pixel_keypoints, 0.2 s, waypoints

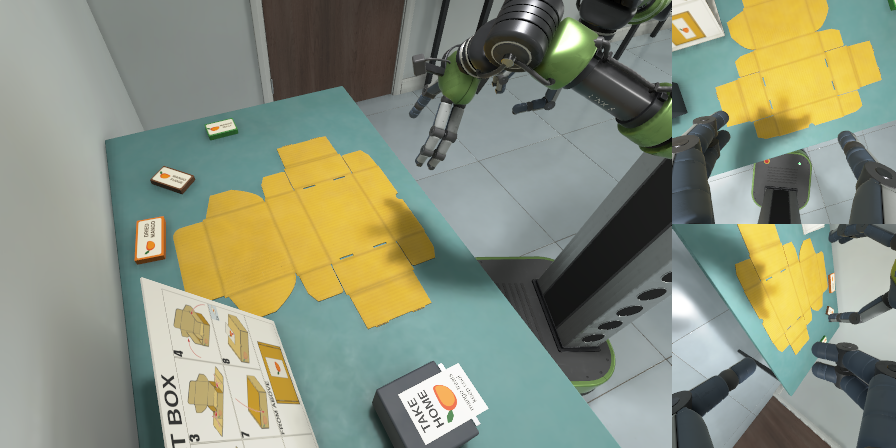R 316 -233 736, -71 45 54, -70 -43 -57, 55, tips 0 -37 134, 12 36 135, -12 36 135. L 150 -158 695, -36 61 71, -3 -77 64, 120, tips 0 69 146, 12 -67 147, -12 -67 147. Base. Camera 714, 2 -62 -78

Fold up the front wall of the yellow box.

R733247500677331503656292499t500500500i500500500m500500500 L622275502577329504591404498t500499500i500500500m500500500 B531456544
